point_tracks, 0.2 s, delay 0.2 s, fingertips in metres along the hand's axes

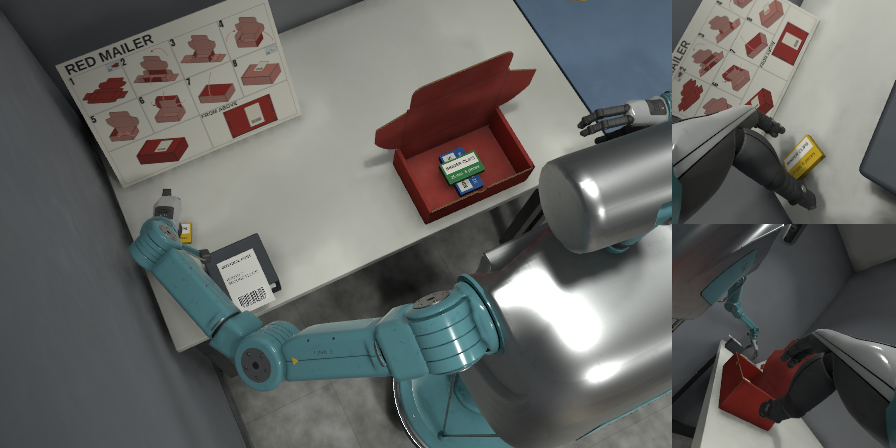R 514 -178 1346, -76 33 56, -63 -16 -76, 68, tips 15 5 124, 21 88 125, 4 88 125. L -334 9 1378, -17 35 92, 5 94 -35, 96, tips 15 10 124, 21 -100 126, 4 -105 125. Base. Camera 2122, 0 -34 -94
0: (654.6, 108.0, 1.279)
1: (600.5, 139.4, 1.380)
2: (585.2, 127.7, 1.313)
3 thumb: (0.015, 0.005, 0.124)
4 index: (0.021, 0.088, 0.125)
5 middle: (0.004, 0.088, 0.125)
10: (168.1, 205.7, 1.268)
11: (170.3, 254.7, 1.358)
12: (172.3, 201.3, 1.398)
13 thumb: (0.015, 0.010, 0.124)
14 index: (0.021, -0.100, 0.126)
15 middle: (0.004, -0.105, 0.125)
base: (0.000, 0.000, 0.000)

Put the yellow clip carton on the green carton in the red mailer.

0: (654.6, 108.0, 1.278)
1: (600.5, 139.4, 1.379)
2: (585.2, 127.7, 1.313)
3 thumb: (0.015, 0.004, 0.124)
5 middle: (0.004, 0.089, 0.125)
10: (170.4, 209.1, 1.289)
11: (172.5, 253.3, 1.382)
12: (174.3, 208.0, 1.417)
13 thumb: (0.015, -0.001, 0.124)
14 index: (0.021, -0.099, 0.126)
15 middle: (0.004, -0.096, 0.125)
